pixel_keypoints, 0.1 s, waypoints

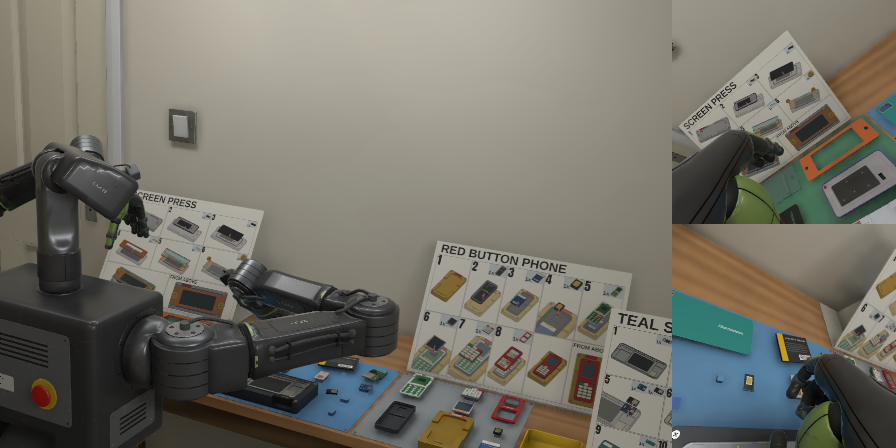R -108 280 1608, -7 97 25, 76 -11 64, 22, tips 17 21 106, 17 73 108, 7 44 74, -10 40 66, -21 39 59. L -458 31 1712, -6 97 25, -41 20 -89, 96, tips 15 12 123, 21 -106 124, 4 -106 125, -13 -107 122, -28 -104 102. Base. Camera 726, 6 -97 -25

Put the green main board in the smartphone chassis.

R465621505452705507473699504t500500500i500500499m500500499r500500500l500500500 L291440500 B501500500
